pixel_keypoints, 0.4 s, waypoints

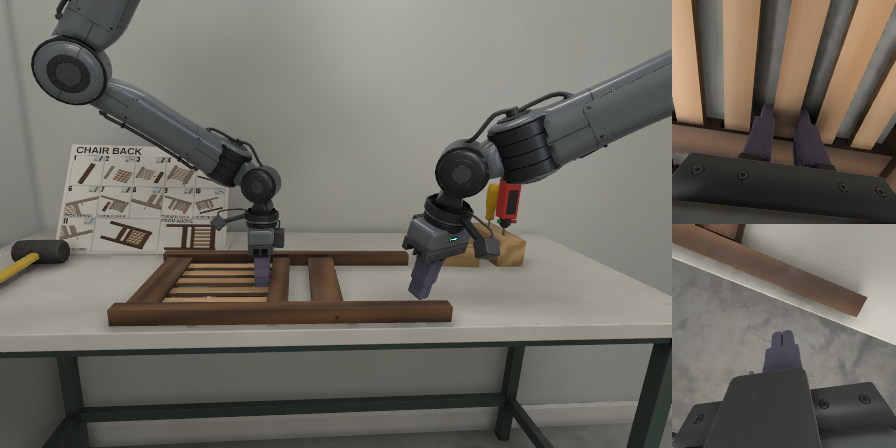R 135 104 640, -19 87 45, 80 -12 59, 0. L -157 121 848, -4 97 25, -10 -25 96, 25. Base. Camera 349, 4 -97 -25

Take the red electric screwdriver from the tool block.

R629461590591557565622547605 L426502500427575508425591491 B500500500
